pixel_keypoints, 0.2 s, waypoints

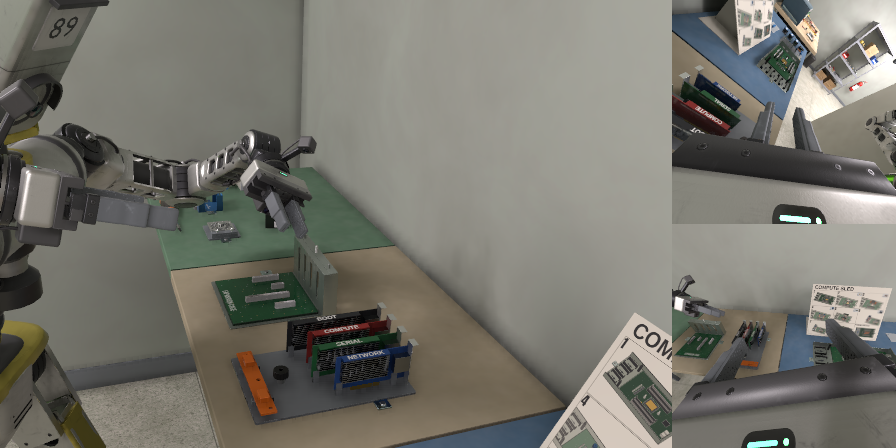R -190 -13 666, 84 14 53, 52 13 -85, 110. L -70 3 1056, 32 66 -68, -72 -30 -63, 27. Base. Camera 665, 5 -93 -38

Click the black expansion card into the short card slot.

R181449500 L438446495462524515478529523
